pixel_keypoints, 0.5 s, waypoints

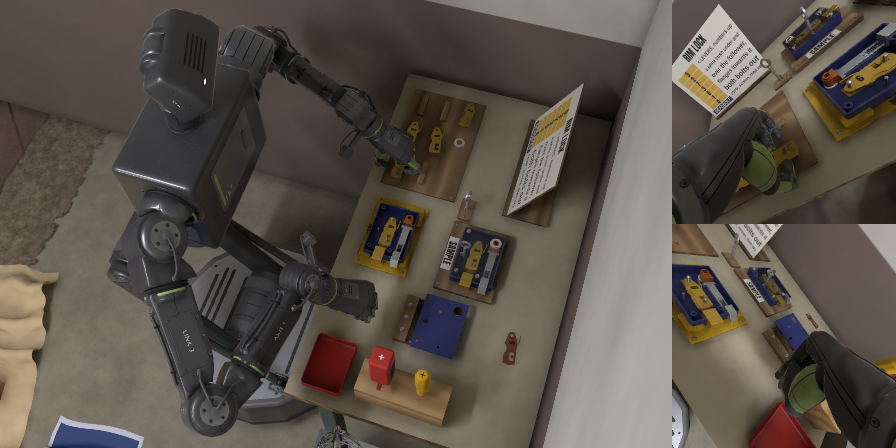R 48 176 1791, 7 47 88, 99 -11 -2, 0, tips 21 44 80, 18 47 124, 6 44 74, -10 40 66, -22 39 60. L 147 -129 2025, 10 47 88, -94 -26 24, 19, tips 17 -23 106, 17 -70 108, 6 -44 74, -10 -41 66, -21 -39 60. Base. Camera 1755, -7 -47 -88

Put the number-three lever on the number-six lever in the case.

R519587500t500500500i500501501m500500500r500500500l500500500 L558383505553421505567425506t500497500i500502500m500500499r500500500l500500499 B500500500
